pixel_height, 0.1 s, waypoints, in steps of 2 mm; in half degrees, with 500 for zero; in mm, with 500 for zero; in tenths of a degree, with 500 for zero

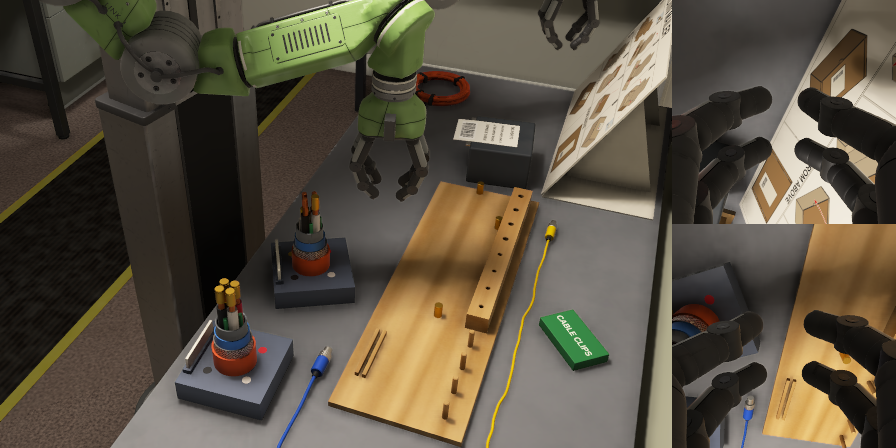R 77 657 956, 0 100 -1, 99 0 -14, 24, tips 19 -20 146, 18 20 146, -18 20 146, -18 -20 146. L 442 648 1439, 0 100 0, 100 0 2, 15, tips 18 16 147, 18 -15 147, -18 -15 147, -18 15 147. Base. Camera 1626, 0 61 79, 100 0 0

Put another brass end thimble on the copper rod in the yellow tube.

R401184479501527500501t500500500i500500500m500500500r500501500 L563037489499500500501t500501499i500500500m500500500r500500500 B500500500
